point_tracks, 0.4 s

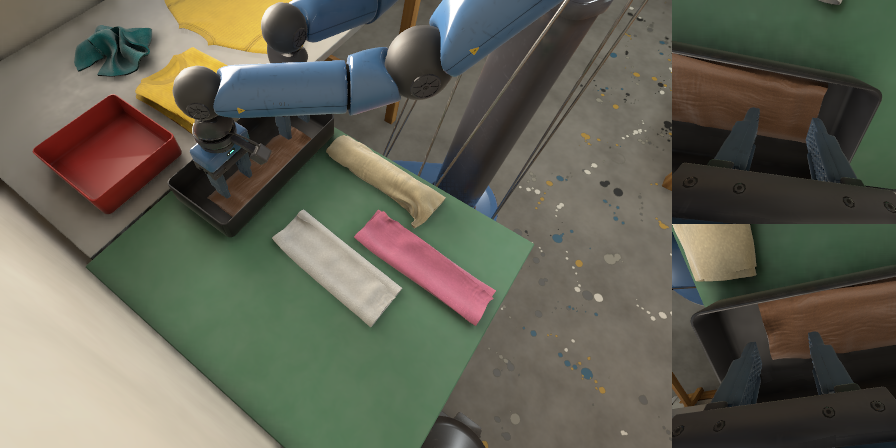R -89 -217 833, -2 47 88, -60 70 -39, 51. L -201 -87 762, -1 47 88, -60 70 -38, 51. Base. Camera 1503, 1 -47 -88
0: (288.7, 77.8, 0.727)
1: (304.0, 112.9, 0.847)
2: (282.8, 132.5, 0.819)
10: (217.5, 139.1, 0.656)
11: (220.2, 191.3, 0.749)
12: (245.5, 167.5, 0.776)
base: (0.000, 0.000, 0.000)

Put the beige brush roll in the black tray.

0: (289.8, 74.5, 0.723)
1: (303.7, 110.1, 0.844)
2: (284.0, 131.5, 0.812)
10: (219.0, 136.1, 0.649)
11: (221.0, 189.7, 0.741)
12: (247.5, 164.8, 0.769)
